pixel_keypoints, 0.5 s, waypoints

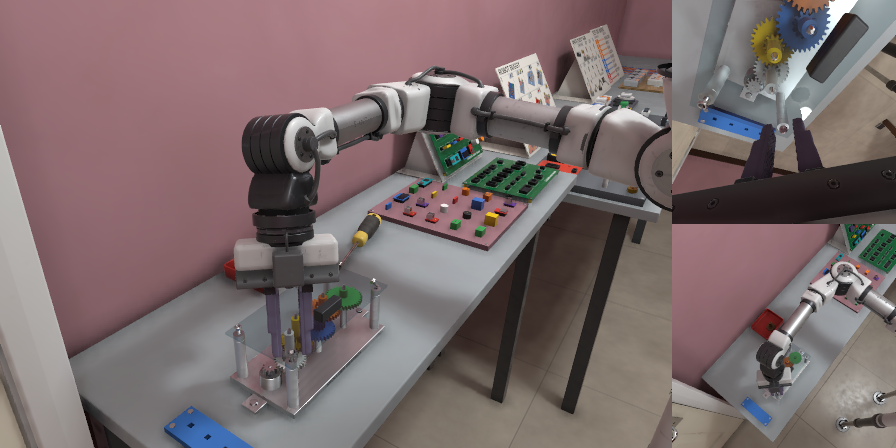R -51 136 584, 4 99 15, 99 -6 13, 21. Base. Camera 1275, 1 -90 -44

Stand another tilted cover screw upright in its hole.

R449523499439679501471674500 B500500500
